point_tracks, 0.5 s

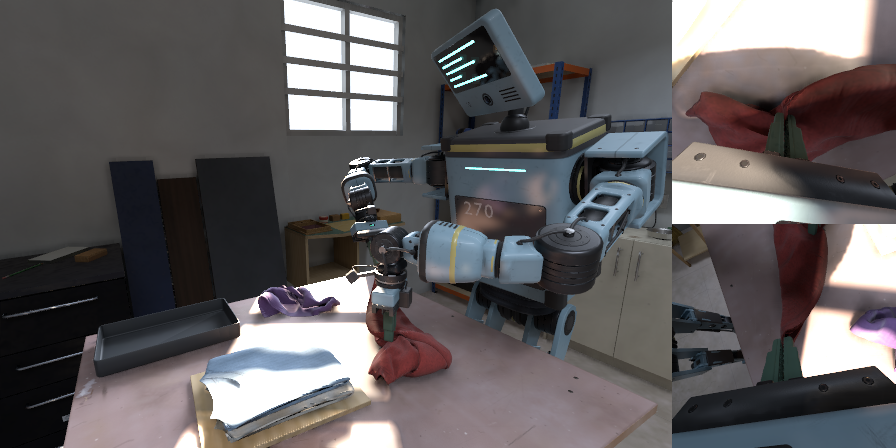R 127 110 1040, 22 91 -35, -93 9 -35, 3. L 120 247 772, 2 98 22, 43 -21 88, 4. Base. Camera 1330, -2 -98 -22
0: (367.1, 223.3, 1.082)
1: (380.5, 259.0, 1.044)
2: (373.7, 260.0, 1.036)
10: (389.4, 282.9, 0.746)
11: (390.2, 330.6, 0.783)
12: (387.2, 335.7, 0.762)
base: (0.000, 0.000, 0.000)

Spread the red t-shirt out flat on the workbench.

0: (371.8, 204.9, 1.055)
1: (383.8, 241.6, 1.018)
2: (375.9, 242.3, 1.011)
10: (395.6, 255.9, 0.718)
11: (393.3, 306.4, 0.756)
12: (390.0, 310.1, 0.739)
